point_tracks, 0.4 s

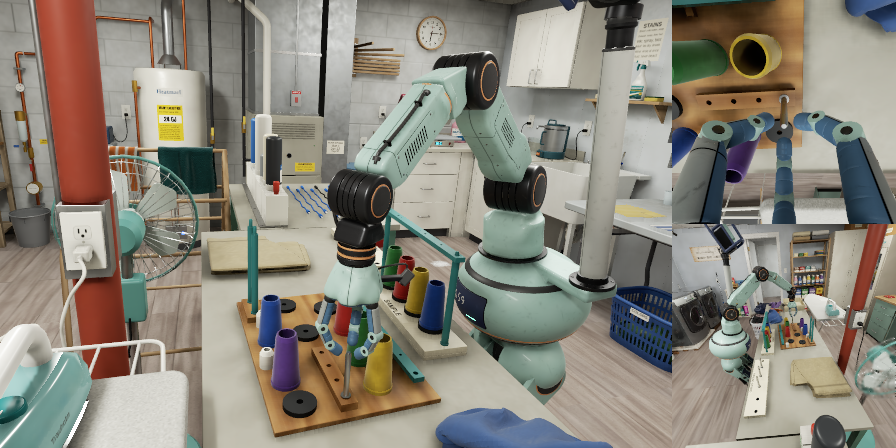R 23 199 728, -5 95 29, -24 27 -93, 25, tips 0 -21 147, 17 10 146, -17 10 147. Base. Camera 525, 5 -95 -29
0: (353.6, 276.9, 0.693)
1: (351.7, 337.0, 0.749)
2: (346.0, 351.4, 0.707)
3: (0.000, -0.021, 0.147)
4: (0.017, 0.010, 0.146)
5: (-0.017, 0.010, 0.147)
base: (0.000, 0.000, 0.000)

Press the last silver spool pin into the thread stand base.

0: (350.3, 314.4, 0.711)
1: (348.0, 372.1, 0.763)
2: (343.6, 384.5, 0.731)
3: (0.000, -0.016, 0.147)
4: (0.013, 0.008, 0.146)
5: (-0.013, 0.007, 0.147)
